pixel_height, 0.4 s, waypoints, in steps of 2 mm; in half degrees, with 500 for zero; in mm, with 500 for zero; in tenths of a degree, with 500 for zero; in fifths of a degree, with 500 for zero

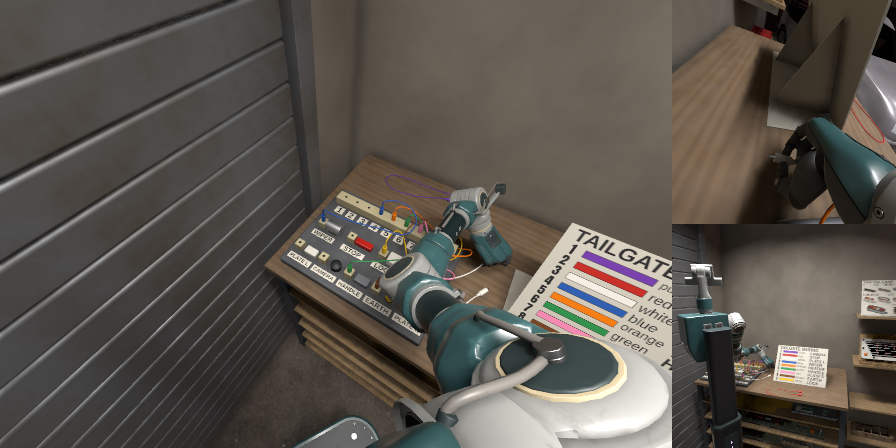R 441 714 435, 21 96 16, 59 1 -81, 1, tips 18 34 106, 19 57 107, 7 45 62, -10 43 56, -22 42 51. Base. Head -25 52. Camera 1594, 0 79 61, 100 0 0

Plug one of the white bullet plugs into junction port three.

R479244439500445499499t501513493i503487492m500500500r500500500l501500500 E500500
